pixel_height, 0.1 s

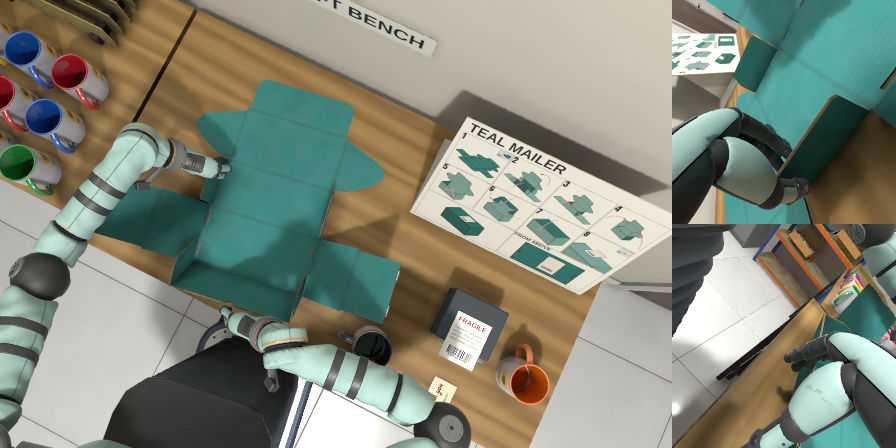R -188 1000 -97, 0 100 0, -92 0 38, 81, tips 13 -11 103, 18 90 104, 4 90 105. L -278 1043 237, 7 97 23, -96 0 29, 15, tips 13 -25 105, 18 -54 105, 3 -52 105. Base. Camera 1090, -1 99 11, 100 1 0

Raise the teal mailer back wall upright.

R251313092501500500500t501501500i499500500m500500500 L215167045500500500492t500495500i500504500m500505500 B500500500
